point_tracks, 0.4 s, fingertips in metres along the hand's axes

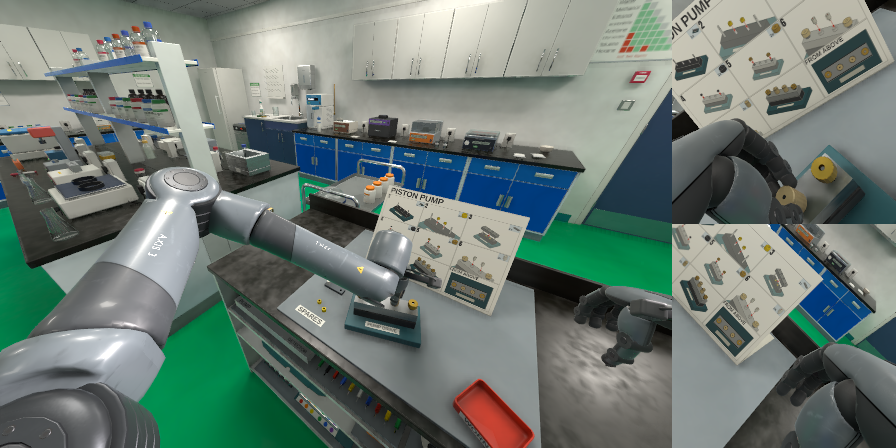R 444 190 377, 0 85 52, 40 -48 78, 57, tips 17 10 124, 27 83 125, 6 84 125, -16 84 121. L 157 189 586, -2 89 45, -44 40 -81, 13, tips 17 -31 123, 25 -61 124, 6 -61 124, -13 -42 57. Base. Camera 583, 0 -85 -52
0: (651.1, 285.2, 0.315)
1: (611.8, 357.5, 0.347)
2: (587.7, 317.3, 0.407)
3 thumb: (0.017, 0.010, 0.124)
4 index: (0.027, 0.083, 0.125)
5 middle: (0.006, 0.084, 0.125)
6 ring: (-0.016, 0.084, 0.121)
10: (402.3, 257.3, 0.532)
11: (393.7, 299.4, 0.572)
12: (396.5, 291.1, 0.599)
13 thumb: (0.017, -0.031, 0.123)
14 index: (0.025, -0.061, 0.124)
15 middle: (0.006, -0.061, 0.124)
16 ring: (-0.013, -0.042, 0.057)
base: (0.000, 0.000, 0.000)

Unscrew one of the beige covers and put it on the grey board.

0: (650.1, 284.9, 0.316)
1: (611.1, 357.1, 0.348)
2: (587.1, 317.0, 0.408)
4 index: (0.027, 0.084, 0.125)
5 middle: (0.006, 0.083, 0.125)
10: (399.4, 256.3, 0.534)
11: (397.2, 297.1, 0.578)
12: (393.3, 291.7, 0.596)
13 thumb: (0.017, -0.032, 0.123)
14 index: (0.025, -0.062, 0.124)
16 ring: (-0.014, -0.041, 0.057)
